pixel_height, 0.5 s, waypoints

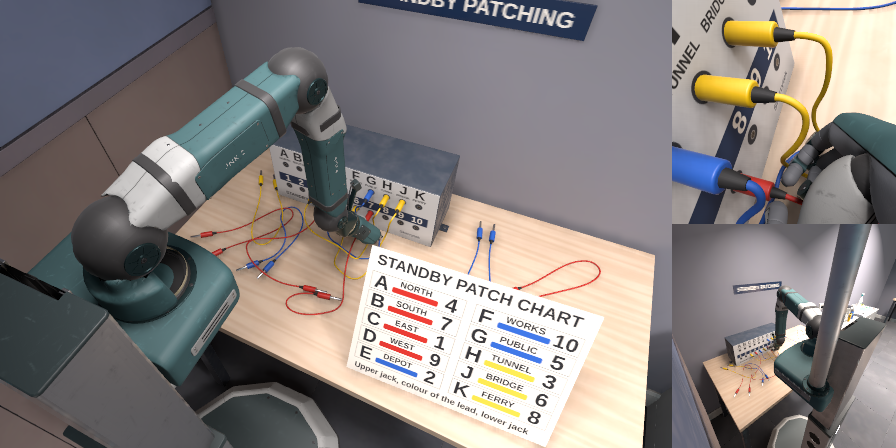R 32 912 782, -8 61 79, 73 58 -37, 8, tips 18 30 106, 18 64 108, 6 43 76. Base. Camera 963, -3 76 65, 100 5 0

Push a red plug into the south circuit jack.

R356234100486484488506t499496500i499503500m500500499 B500500500
